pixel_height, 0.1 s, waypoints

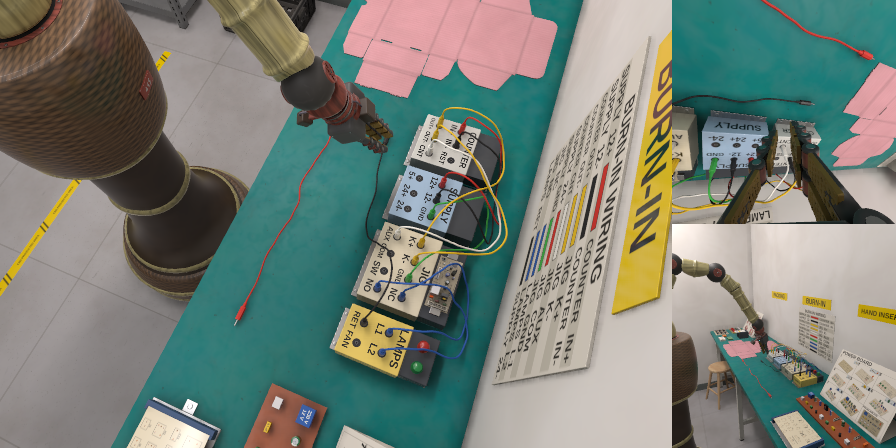R 56 775 514, 44 87 19, 0 -22 98, 19. Base. Camera 895, -4 92 39, 100 5 0

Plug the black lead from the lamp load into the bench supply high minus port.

R383131103472442512500 B500500500
